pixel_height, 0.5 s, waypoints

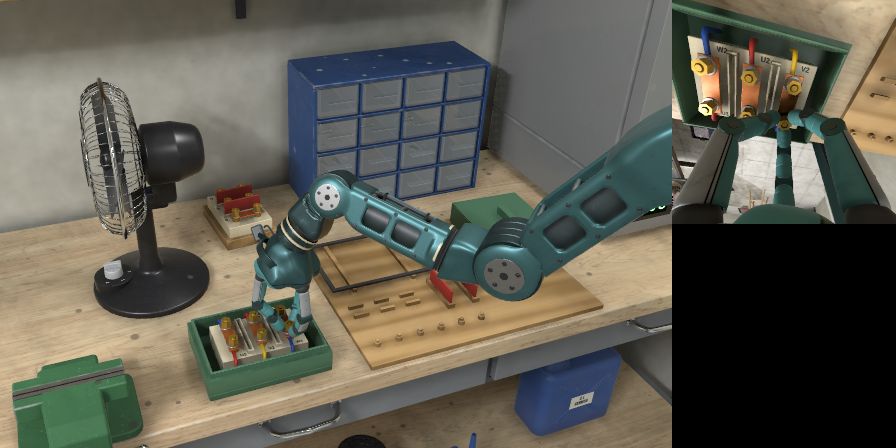R -60 758 922, 0 100 -1, 100 0 7, 13, tips 0 -14 153, 12 7 154, -13 8 153. Base. Camera 833, 1 53 85, 100 -2 0

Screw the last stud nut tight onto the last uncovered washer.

R289321076501382500495t500500500i499499499m504498499 B500500501
